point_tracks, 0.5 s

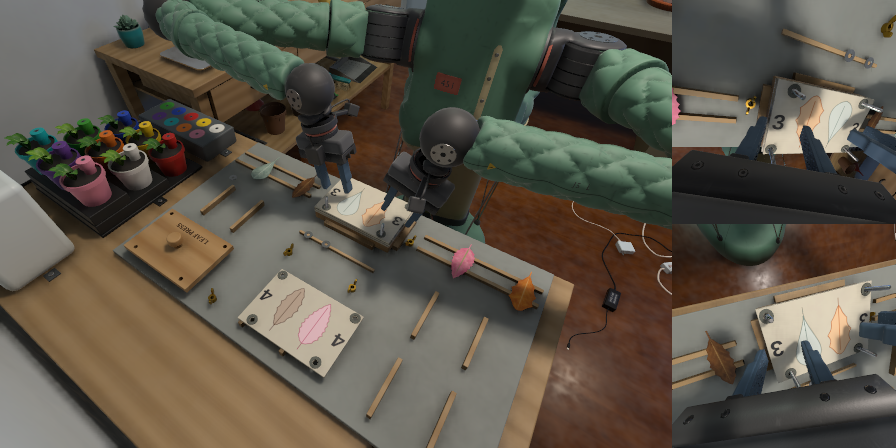R 1 -85 776, 23 75 62, 80 22 -56, 47. L 125 -23 719, -23 52 83, -80 -58 14, 47. Camera 598, 0 -66 -75
0: (321.4, 133.2, 0.701)
1: (323.2, 181.1, 0.795)
2: (348.3, 186.0, 0.757)
10: (423.5, 173.5, 0.620)
11: (383.9, 201.8, 0.724)
12: (411.6, 221.2, 0.714)

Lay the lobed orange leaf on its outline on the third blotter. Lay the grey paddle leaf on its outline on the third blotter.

0: (302.8, 110.3, 0.681)
1: (304.2, 161.1, 0.777)
2: (329.3, 166.8, 0.742)
10: (455.3, 165.2, 0.573)
11: (410.8, 199.5, 0.677)
12: (441.8, 219.2, 0.664)
